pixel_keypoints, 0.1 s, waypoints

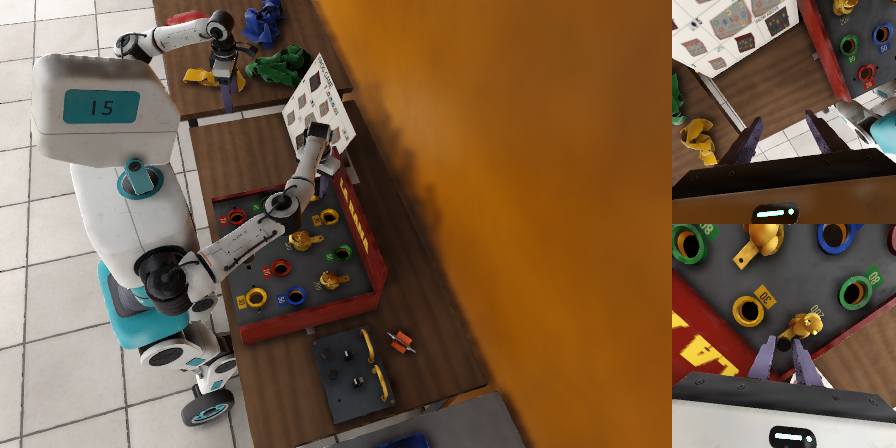R -62 -109 1582, -6 55 83, -86 -45 24, 32. L -326 -389 1529, -6 55 83, -6 83 -56, 80. Base. Camera 1400, 6 -56 -83

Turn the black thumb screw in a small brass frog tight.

R481412500483451503477446498 L391266500393330500398297500 B500500500
